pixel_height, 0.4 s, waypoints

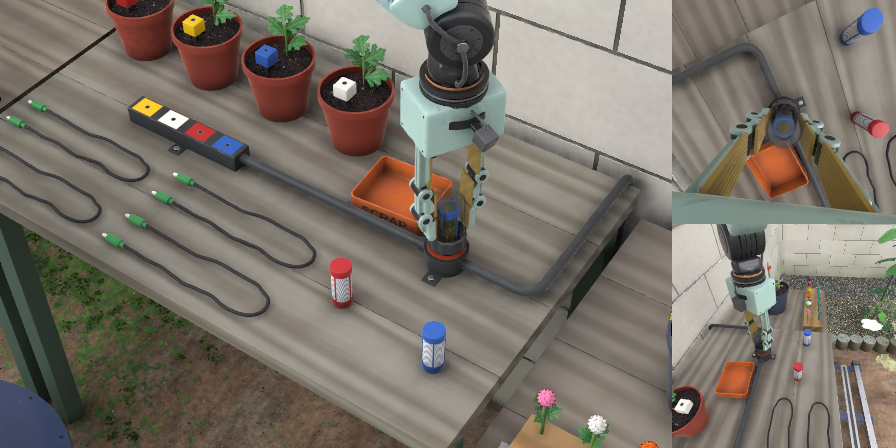R 118 1152 1150, 0 100 0, -92 0 -40, 49. Camera 1254, -3 71 70, 100 4 0

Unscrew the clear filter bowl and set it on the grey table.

R446213106500421500491
